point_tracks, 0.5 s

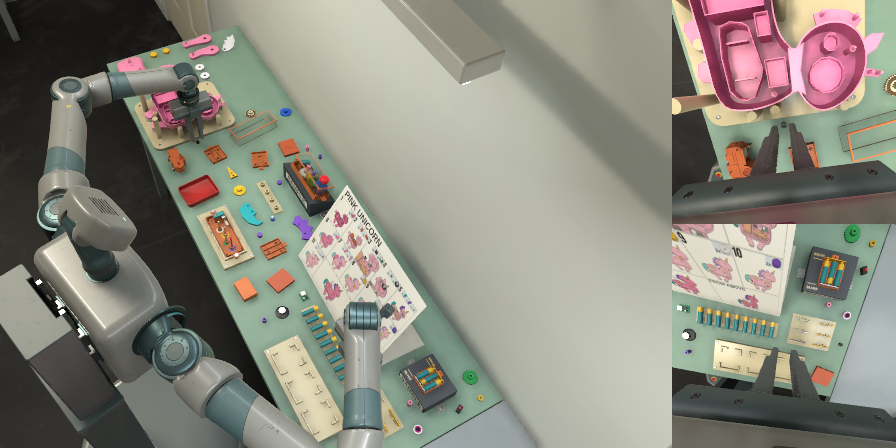R 44 350 1537, -4 58 81, 53 70 -47, 22. L -473 -299 2135, -4 58 81, 88 -37 31, 20. Base. Camera 2421, 4 -58 -81
0: (356.6, 345.4, 1.440)
1: (348.5, 359.1, 1.547)
2: (357.8, 372.9, 1.527)
10: (190.6, 109.2, 2.037)
11: (201.3, 133.0, 2.141)
12: (190.3, 136.8, 2.129)
base: (0.000, 0.000, 0.000)

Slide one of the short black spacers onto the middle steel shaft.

0: (356.7, 345.4, 1.440)
1: (348.6, 359.1, 1.547)
2: (357.9, 372.9, 1.528)
10: (191.0, 112.3, 2.050)
11: (201.6, 135.8, 2.153)
12: (190.7, 139.6, 2.141)
